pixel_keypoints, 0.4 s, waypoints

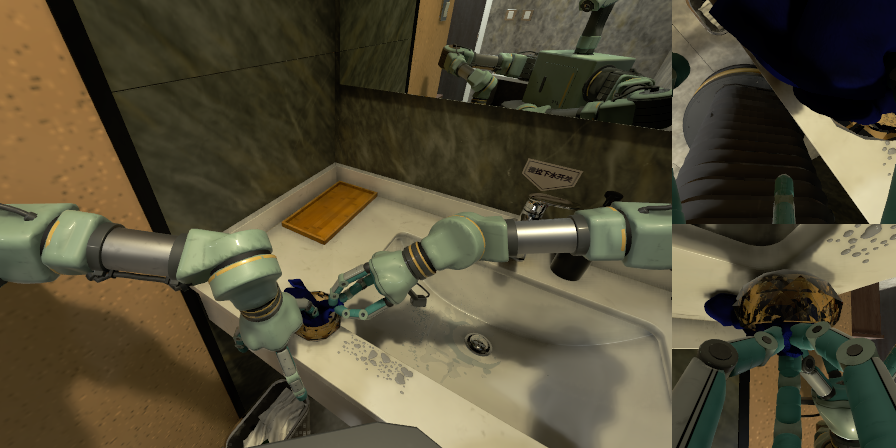R 7 142 546, -79 50 37, -31 19 -93, 3, tips 0 -5 147, 9 7 147, -7 10 147. L -88 217 517, 10 71 69, 58 -61 54, 140, tips 0 78 147, 68 -39 147, -68 -39 146. Base. Head -10 36. Camera 503, 0 -81 -59

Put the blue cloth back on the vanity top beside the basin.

R557573504507603542496628464t500534472i460476458m537473460 L433635505477635502419745508t500500499i500499500m500500500 B500500500 E505501
